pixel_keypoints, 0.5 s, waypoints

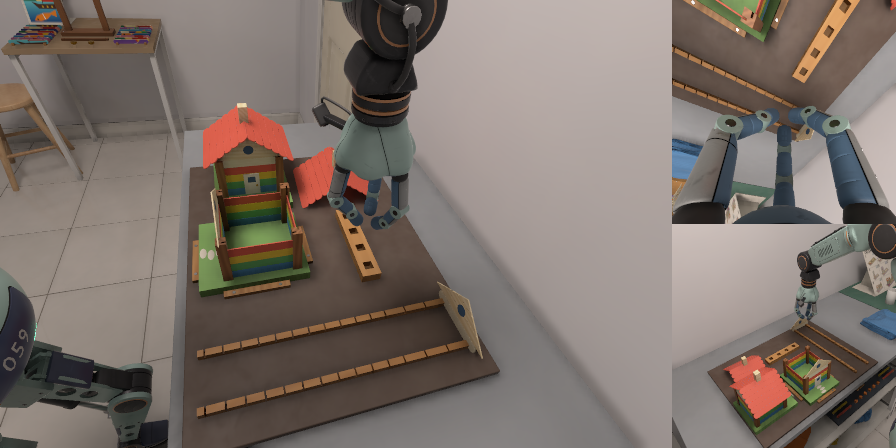R 45 -13 469, -1 70 71, 96 -18 19, 14, tips 0 -15 146, 13 7 146, -13 8 146. Base. Camera 1320, 8 -71 -70

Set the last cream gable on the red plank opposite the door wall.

R651434479619542487638533482t500500500i500500500m500500500
